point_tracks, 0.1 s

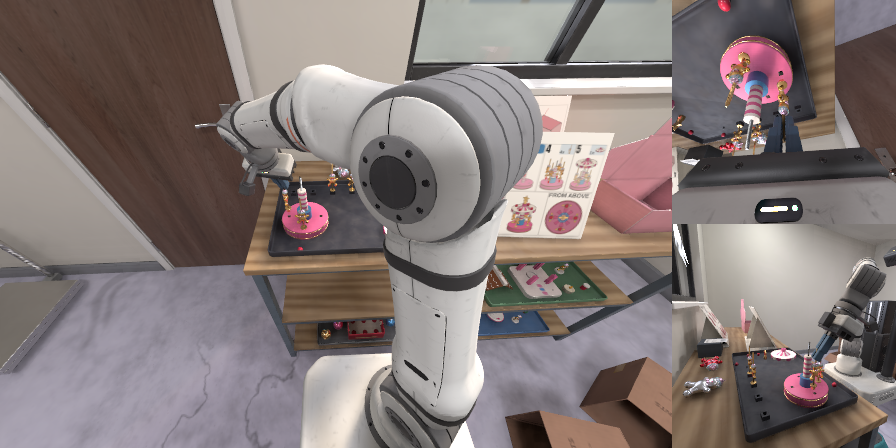R -147 -112 624, 10 29 95, -98 -15 15, 4. Base. Camera 518, 0 -71 -71
0: (265.0, 158.8, 0.510)
1: (286.2, 183.4, 0.623)
2: (278.1, 182.3, 0.626)
base: (0.000, 0.000, 0.000)

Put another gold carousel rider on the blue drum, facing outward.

0: (264.2, 163.8, 0.515)
1: (286.0, 187.9, 0.626)
2: (279.5, 186.7, 0.630)
